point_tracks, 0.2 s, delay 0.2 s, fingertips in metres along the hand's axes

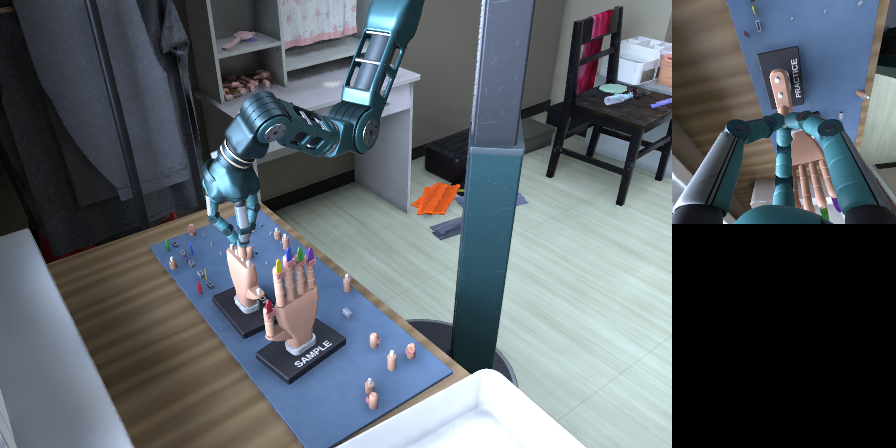R -175 23 1087, 4 84 53, 99 2 -10, 3, tips 0 -8 152, 9 5 152, -9 5 152. Base. Camera 783, -4 -85 -53
0: (230.2, 177.1, 1.022)
1: (232.9, 235.2, 1.088)
2: (245.0, 235.5, 1.085)
3 thumb: (0.000, -0.008, 0.152)
4 index: (0.009, 0.005, 0.152)
5 middle: (-0.009, 0.005, 0.152)
base: (0.000, 0.000, 0.000)

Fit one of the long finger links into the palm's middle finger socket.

0: (230.9, 181.8, 1.027)
1: (234.2, 239.4, 1.092)
2: (244.9, 239.7, 1.090)
3 thumb: (0.000, 0.000, 0.148)
4 index: (-0.002, 0.001, 0.146)
5 middle: (0.002, -0.001, 0.146)
